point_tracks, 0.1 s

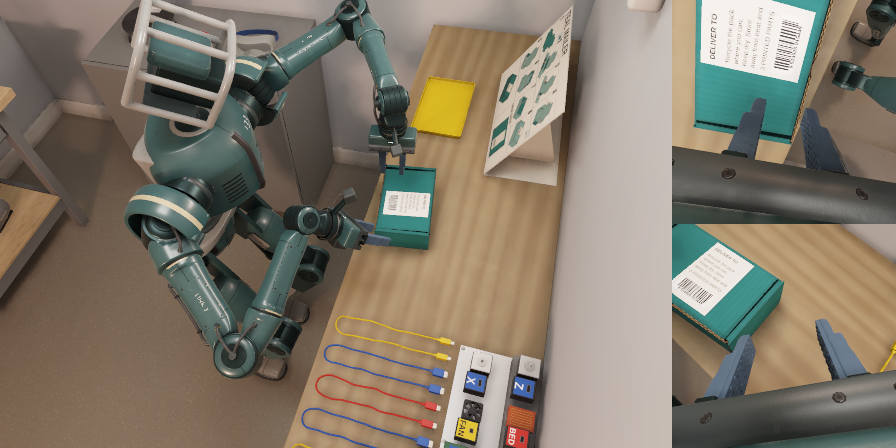R 93 23 1268, 79 15 59, 47 45 -76, 60. L 144 -141 1398, 7 66 75, -98 -10 18, 35. Base. Camera 1198, -9 -58 -81
0: (334.2, 225.3, 1.197)
1: (366.6, 225.3, 1.298)
2: (385.0, 241.4, 1.237)
10: (391.7, 130.5, 1.308)
11: (380.7, 166.5, 1.403)
12: (402.5, 168.3, 1.393)
base: (0.000, 0.000, 0.000)

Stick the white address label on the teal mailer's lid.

0: (334.2, 225.2, 1.197)
1: (366.6, 225.3, 1.298)
2: (384.9, 241.4, 1.237)
10: (391.9, 105.5, 1.327)
11: (376.1, 143.1, 1.423)
12: (407.3, 145.4, 1.408)
